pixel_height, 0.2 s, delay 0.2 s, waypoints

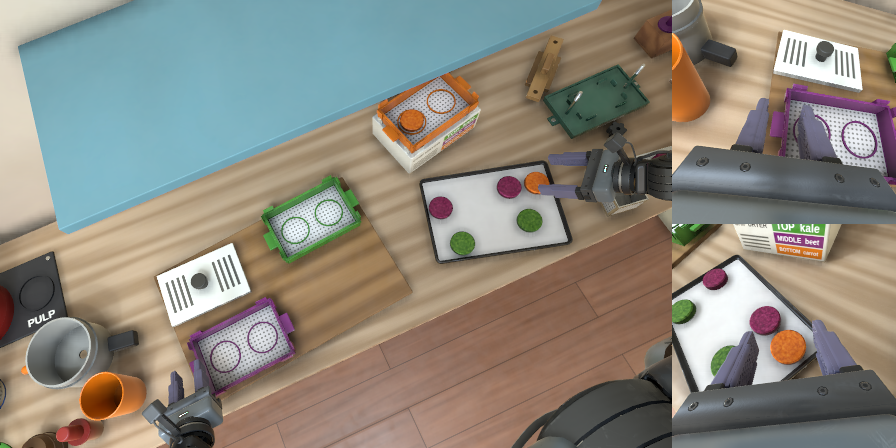R 379 897 421, -75 58 33, 41 0 91, 65. L -350 870 23, -36 59 73, 89 0 45, 36. Base. Camera 959, -8 94 34, 100 8 0

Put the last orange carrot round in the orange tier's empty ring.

R540178034500500500494 L187373090 B500500500
